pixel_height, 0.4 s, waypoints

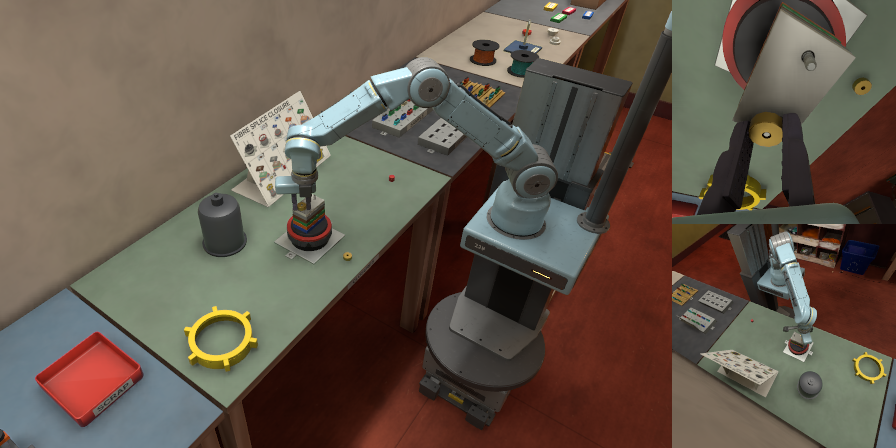R -78 892 1099, 0 100 0, 100 0 7, 24. Camera 1040, 0 66 75, 100 0 0

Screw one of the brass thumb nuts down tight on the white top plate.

R304205148500541500476
